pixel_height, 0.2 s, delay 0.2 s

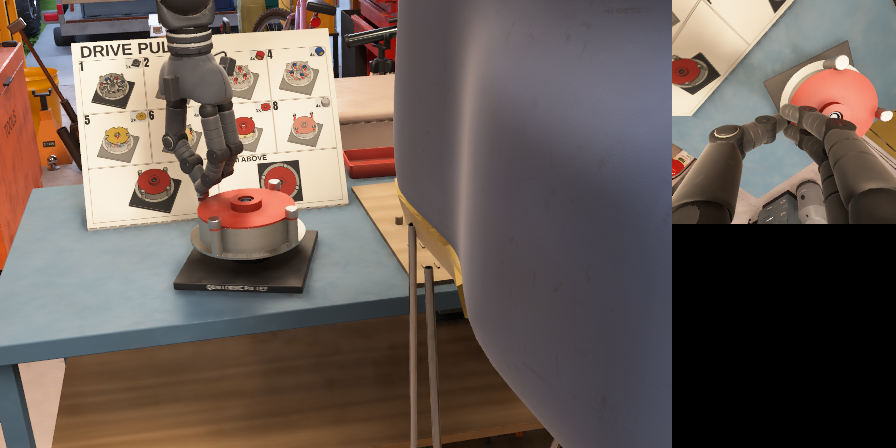R -197 412 1070, 0 100 0, 83 0 -56, 0, tips 0 -7 175, 15 4 176, -15 10 178. Camera 534, -1 42 91, 100 2 0

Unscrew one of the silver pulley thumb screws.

R200176119499399499500t500510495i500495498m500489495
